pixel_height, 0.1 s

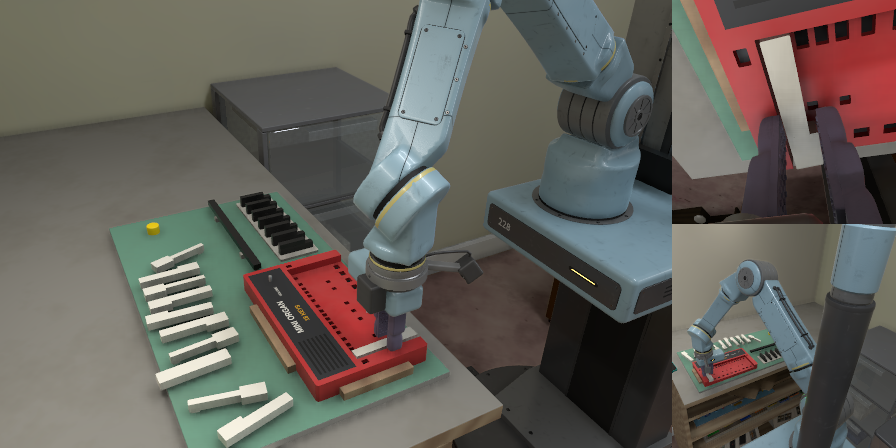R 69 467 546, 0 100 -1, -46 1 89, 18. Base. Camera 514, 0 49 87, 100 0 0

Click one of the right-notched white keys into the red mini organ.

R391333053 B500500500
